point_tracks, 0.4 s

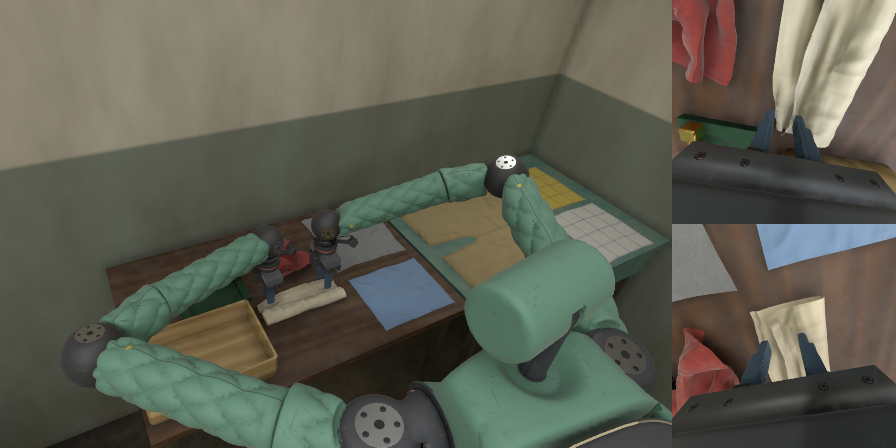R -37 171 1447, -5 81 59, 49 53 -69, 38. L -199 210 1387, -7 79 61, 48 57 -67, 26. Camera 1073, 7 -78 -62
0: (324.5, 248.2, 1.376)
1: (318.6, 272.8, 1.467)
2: (327.6, 284.6, 1.426)
10: (266.6, 264.5, 1.313)
11: (270.3, 299.7, 1.371)
12: (264.3, 289.1, 1.402)

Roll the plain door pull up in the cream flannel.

0: (329.5, 252.9, 1.359)
1: (325.9, 281.7, 1.440)
2: (336.2, 292.5, 1.390)
10: (266.8, 264.4, 1.312)
11: (270.5, 299.7, 1.371)
12: (264.5, 289.1, 1.402)
